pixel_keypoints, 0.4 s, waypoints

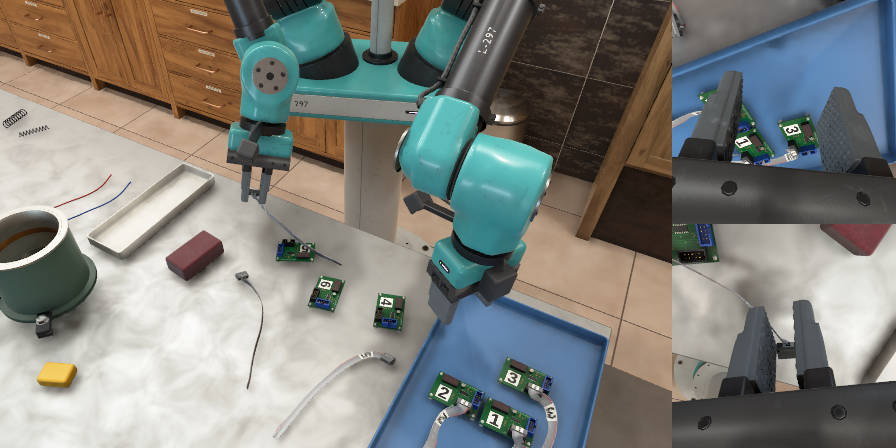R -131 -51 816, -18 91 38, -97 -11 -19, 16. L 158 94 642, -5 71 70, 88 -30 36, 54. Camera 1395, -1 -73 -68

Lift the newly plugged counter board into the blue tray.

R411298443425415455408419451 L579479607596577567543572616
